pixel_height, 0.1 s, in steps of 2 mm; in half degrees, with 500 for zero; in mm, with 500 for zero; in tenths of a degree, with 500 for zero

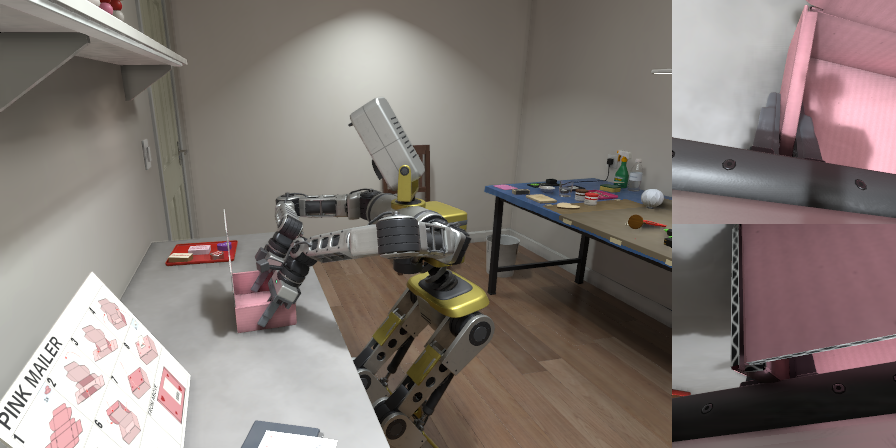R -256 568 1232, -54 83 -15, 25 -1 -97, 9. L -200 563 1019, -55 82 -14, -25 0 97, 9. Base. Camera 1390, -1 29 96, 100 2 0

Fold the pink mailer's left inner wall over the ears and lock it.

R254287409500500503499 L261318414500500500496 B500500500
